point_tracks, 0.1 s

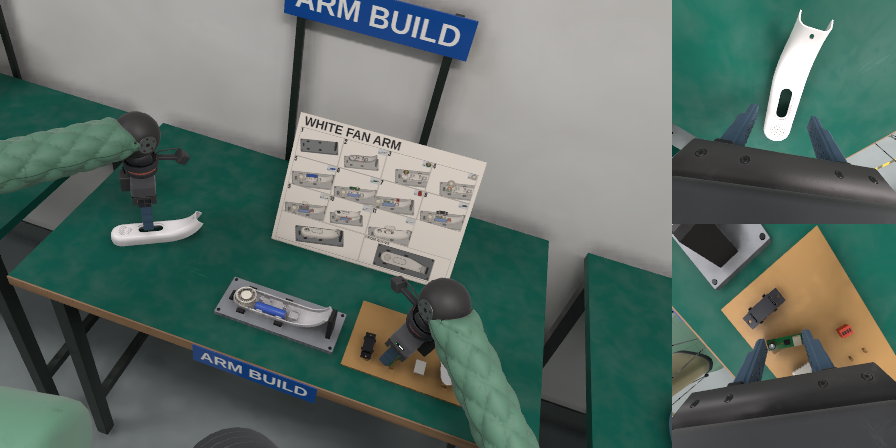R 117 248 1109, -32 55 78, 66 -46 59, 50. L -413 -26 1236, -13 71 69, 26 70 -67, 70. Base. Camera 964, 13 -71 -69
0: (420.6, 324.3, 1.016)
1: (383.4, 359.8, 1.088)
2: (404.6, 338.9, 1.130)
10: (140.9, 168.7, 1.154)
11: (147.5, 225.5, 1.206)
12: (146.1, 197.7, 1.266)
base: (0.000, 0.000, 0.000)

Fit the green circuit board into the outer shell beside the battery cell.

0: (420.4, 324.6, 1.016)
1: (389.5, 353.9, 1.101)
2: (398.5, 345.0, 1.118)
